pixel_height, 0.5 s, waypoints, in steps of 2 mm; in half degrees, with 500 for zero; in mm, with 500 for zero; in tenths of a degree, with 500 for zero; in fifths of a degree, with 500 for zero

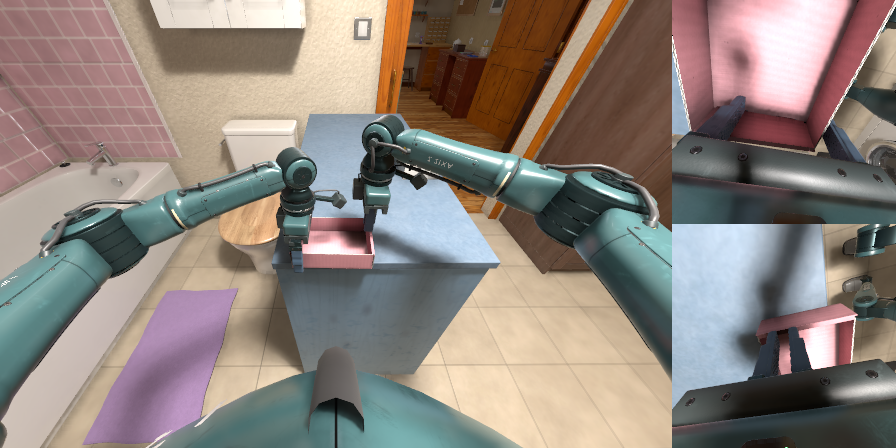R 78 368 414, -3 100 0, -2 0 -100, 14. L -81 412 366, -4 100 -6, -1 -6 -100, 96. Base. Head 0 42. Camera 1289, 0 67 75, 100 0 0

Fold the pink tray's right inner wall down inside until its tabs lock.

R366214457499500500500 L303241435498501500501 B500500500
